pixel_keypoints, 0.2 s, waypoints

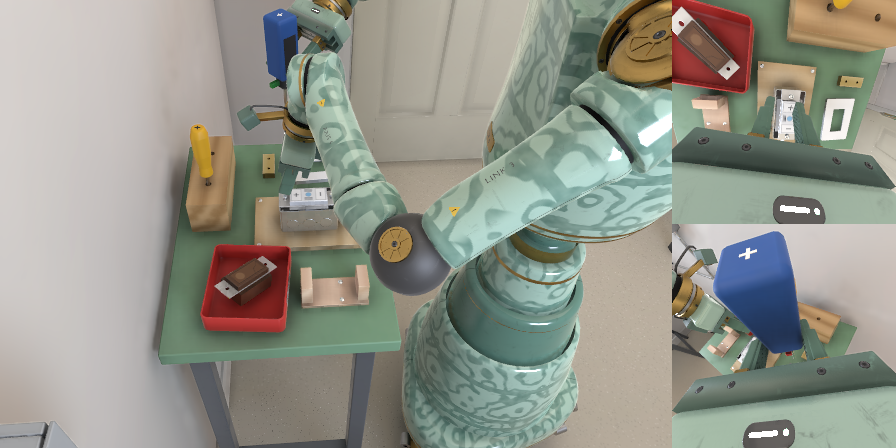R -91 -270 954, -61 79 -5, -71 -51 49, 42. L -81 -74 920, -27 57 77, 6 -79 61, 27. Base. Camera 769, 2 -67 -74

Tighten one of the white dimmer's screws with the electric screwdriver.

R489185500457274502437257497 L480358480459398495449458470 B500500500
